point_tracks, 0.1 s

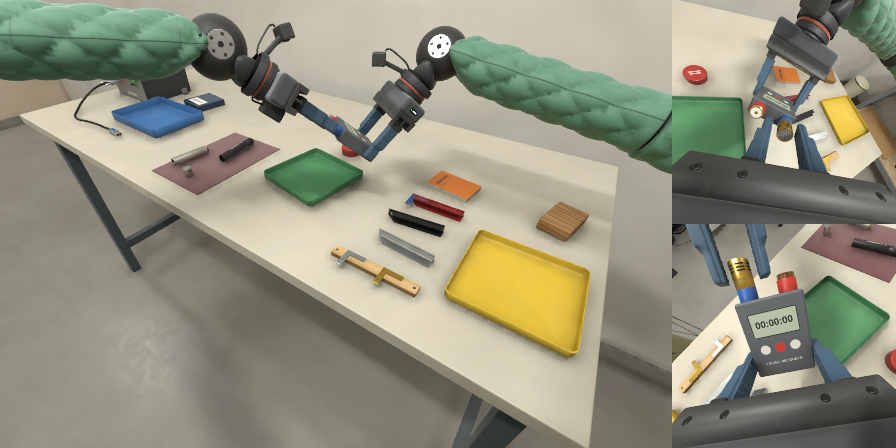R 58 -162 665, -63 68 37, -24 -62 74, 70. L -19 -183 596, 76 36 54, 39 40 -83, 30. Camera 439, 0 -77 -64
0: (405.5, 94.1, 0.620)
1: (370.6, 153.4, 0.631)
2: (357.1, 133.9, 0.698)
10: (267.1, 83.2, 0.531)
11: (329.9, 124.5, 0.575)
12: (319.9, 120.3, 0.616)

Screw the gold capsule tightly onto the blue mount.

0: (405.9, 93.9, 0.620)
1: (370.0, 151.9, 0.634)
2: (358.0, 134.5, 0.694)
10: (267.2, 82.8, 0.531)
11: (329.7, 124.0, 0.576)
12: (320.2, 120.1, 0.615)
